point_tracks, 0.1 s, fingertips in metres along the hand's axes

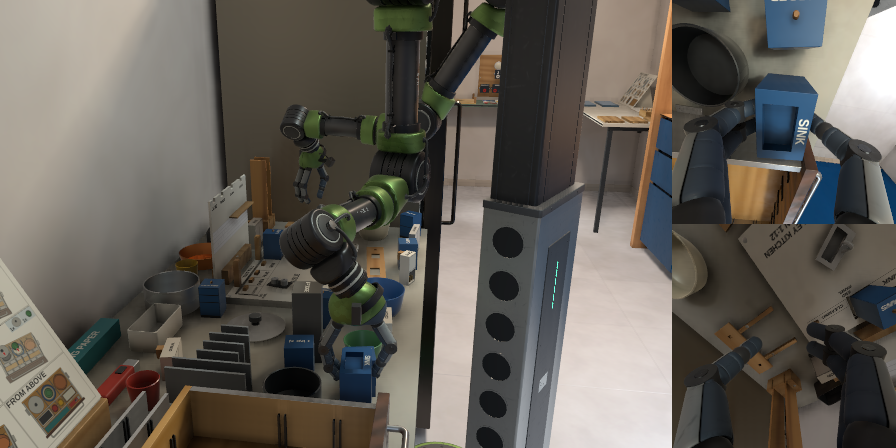R -70 -83 1749, -2 95 31, -63 23 -74, 49, tips 0 -33 145, 12 33 146, -12 33 146. L 34 236 971, 1 95 32, 100 2 -7, 44, tips 0 30 145, 12 -31 146, -12 -31 146. Base. Camera 640, 0 -95 -32
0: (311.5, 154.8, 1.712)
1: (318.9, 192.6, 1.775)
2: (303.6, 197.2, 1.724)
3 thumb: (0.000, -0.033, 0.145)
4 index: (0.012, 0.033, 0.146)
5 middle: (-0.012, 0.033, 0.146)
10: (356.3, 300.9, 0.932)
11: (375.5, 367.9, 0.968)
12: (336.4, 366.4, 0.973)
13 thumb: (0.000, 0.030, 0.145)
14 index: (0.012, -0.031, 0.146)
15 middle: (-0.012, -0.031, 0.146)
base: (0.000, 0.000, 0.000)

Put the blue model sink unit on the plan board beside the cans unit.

0: (311.6, 154.6, 1.712)
1: (319.1, 192.4, 1.774)
2: (303.6, 197.0, 1.723)
10: (356.5, 299.6, 0.931)
11: (371.2, 366.5, 0.968)
12: (341.0, 365.4, 0.972)
13 thumb: (0.000, 0.010, 0.138)
14 index: (0.012, -0.014, 0.142)
15 middle: (-0.012, -0.014, 0.142)
